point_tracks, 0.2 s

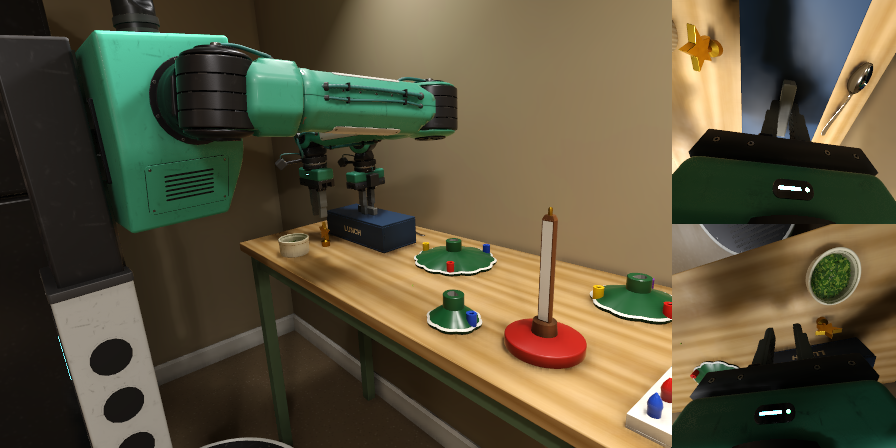R -44 -33 1117, 9 96 27, -52 -19 84, 27. L 97 -44 1253, 9 96 27, 83 -23 51, 16. Base. Camera 393, -9 -96 -27
0: (314.1, 167.1, 1.084)
1: (323.0, 212.3, 1.097)
2: (314.6, 209.5, 1.137)
10: (364.0, 169.6, 1.220)
11: (371.3, 207.4, 1.262)
12: (362.2, 209.8, 1.244)
base: (0.000, 0.000, 0.000)

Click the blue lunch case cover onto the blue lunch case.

0: (314.9, 167.2, 1.086)
1: (323.8, 212.4, 1.098)
2: (315.4, 209.5, 1.138)
10: (364.2, 172.6, 1.219)
11: (369.3, 210.9, 1.256)
12: (364.1, 212.2, 1.246)
